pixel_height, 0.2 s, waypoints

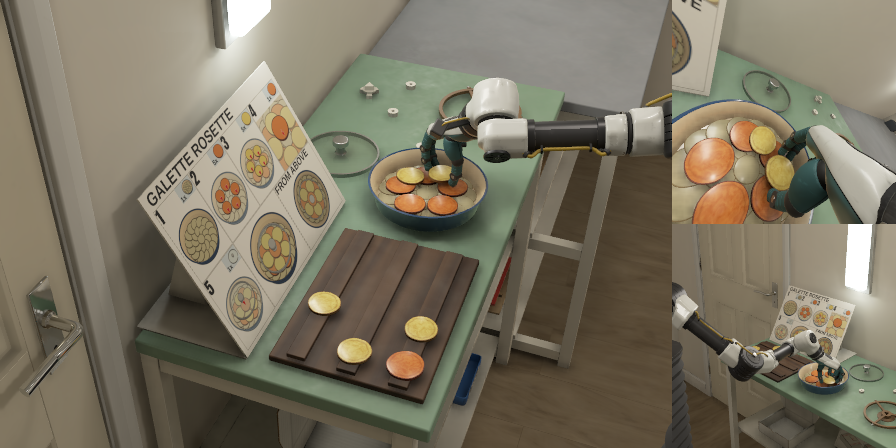R 195 991 1393, 0 100 0, -52 0 85, 48, tips 15 16 124, 24 78 126, 6 78 125, -10 42 56, -22 41 51. Base. Camera 1033, 0 63 78, 100 0 0

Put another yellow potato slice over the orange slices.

R441170042500500500506t500497500i500503500m500503500r500500500l501499501 B500500500
